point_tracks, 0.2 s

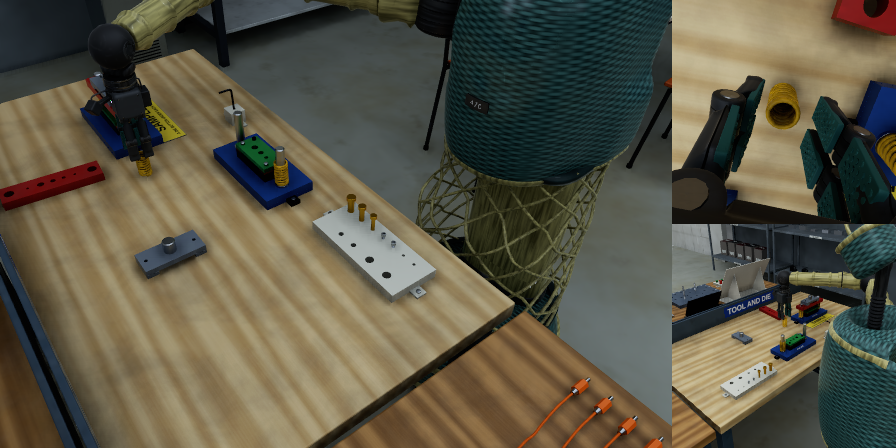R -442 -175 1286, -2 74 67, -51 -58 64, 43. Base. Camera 1632, 1 -74 -67
0: (123.8, 96.1, 1.205)
1: (140.3, 151.3, 1.265)
2: (132.1, 137.3, 1.306)
base: (0.000, 0.000, 0.000)

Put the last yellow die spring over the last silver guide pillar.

0: (126.9, 102.8, 1.218)
1: (143.1, 157.2, 1.278)
2: (135.0, 143.2, 1.318)
